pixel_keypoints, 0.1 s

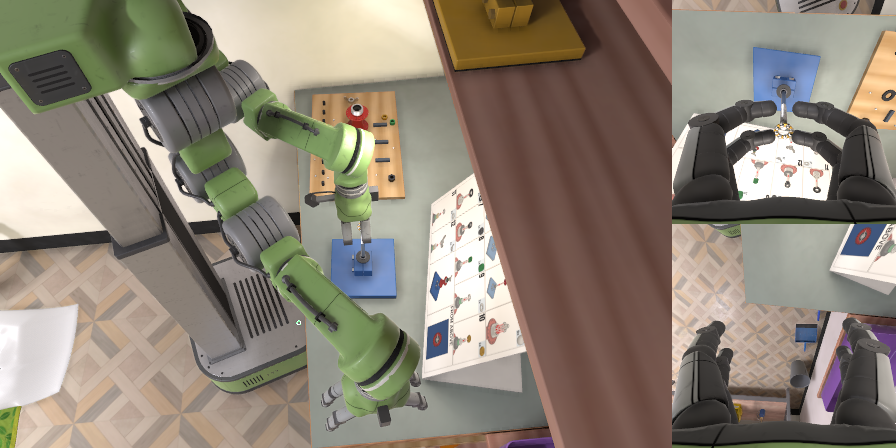R 60 283 764, 5 53 85, 98 -19 7, 126, tips 18 -74 147, 18 74 147, -18 74 147, -18 -74 147. L 41 9 1016, 8 52 85, -7 -85 53, 15, tips 18 15 130, 18 -15 130, -18 -17 131, -18 17 131. Base. Camera 1062, -5 -53 -85

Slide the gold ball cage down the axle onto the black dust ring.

R539737500492780500581750500 L513462513518501509519518513t500500500i500500500m500514492r500486492 B500500500
